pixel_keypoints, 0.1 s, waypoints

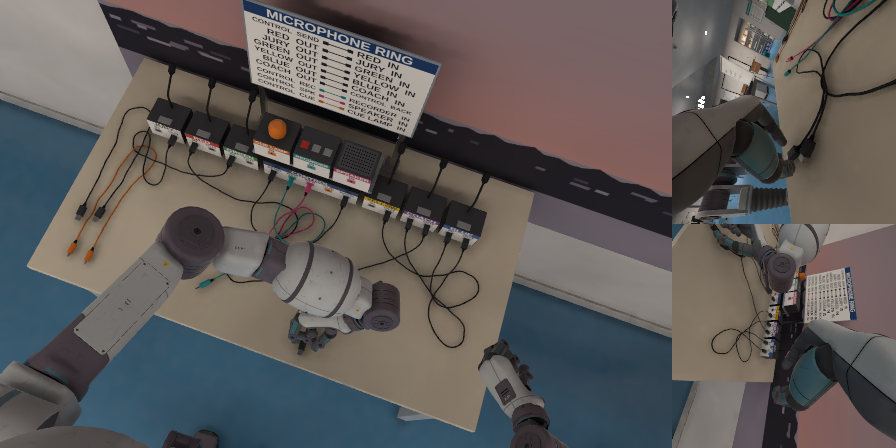R 369 283 1207, 48 -19 85, -65 -73 21, 21, tips 21 29 153, 22 86 155, 9 54 93. L -74 289 1425, -32 71 63, 94 33 10, 16, tips 21 -33 154, 23 -84 155, 9 -54 93. Base. Camera 1477, 7 -34 -94

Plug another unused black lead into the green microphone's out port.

R661737500681710500669691499t500500500i500500500m500500500 L484630502477678502460669502t500500500i499500500m500501500 B500500500
